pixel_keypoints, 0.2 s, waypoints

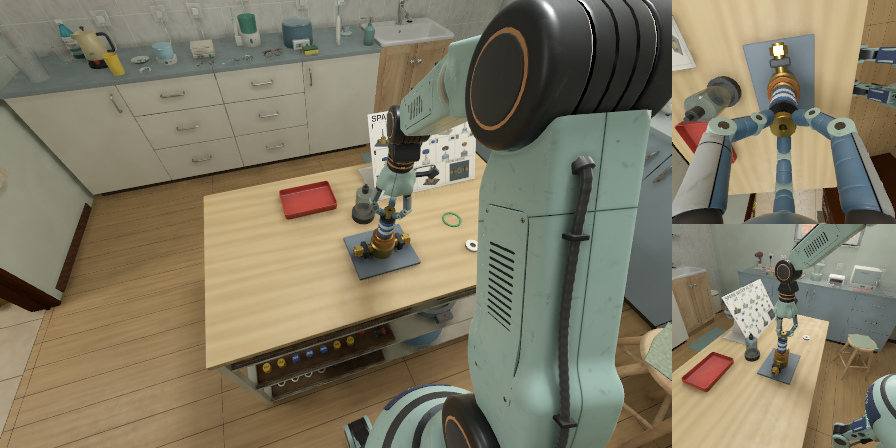R 143 -37 744, 0 63 77, -35 73 -59, 24, tips 0 -21 146, 17 9 146, -17 10 146. Base. Camera 1553, 0 -63 -77

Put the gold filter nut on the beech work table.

R560426501553472495552482507t500507497i493494497m508494496 B500500500
